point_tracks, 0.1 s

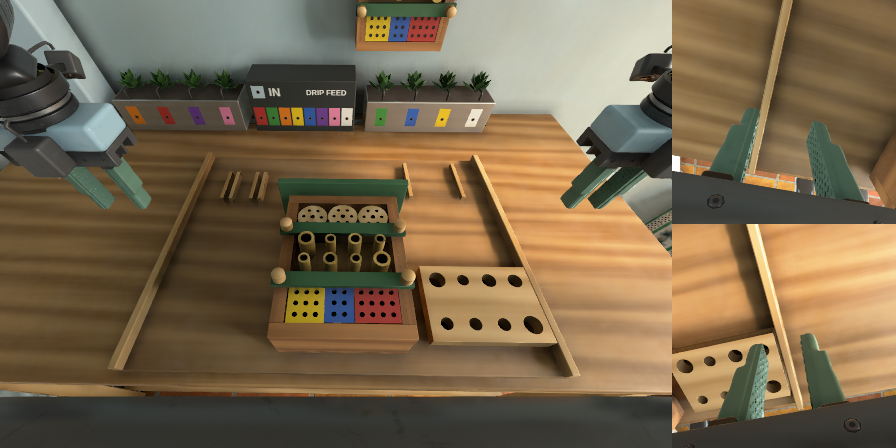R 341 -36 366, 0 60 80, 100 1 -1, 28. L -286 -35 360, 0 60 80, 100 1 -1, 40. Base. Head 0 53. Camera 436, 0 -60 -80
0: (675.1, 115.9, 0.270)
1: (567.8, 196.6, 0.367)
2: (603.4, 197.0, 0.366)
10: (42.7, 113.6, 0.264)
11: (143.0, 197.0, 0.360)
12: (98.5, 196.7, 0.360)
base: (0.000, 0.000, 0.000)
head: (0.000, 0.924)

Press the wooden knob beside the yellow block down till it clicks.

0: (674.7, 115.9, 0.270)
1: (567.6, 196.6, 0.367)
2: (603.2, 197.0, 0.366)
10: (24.7, 110.9, 0.275)
11: (126.7, 192.6, 0.370)
12: (83.3, 192.2, 0.371)
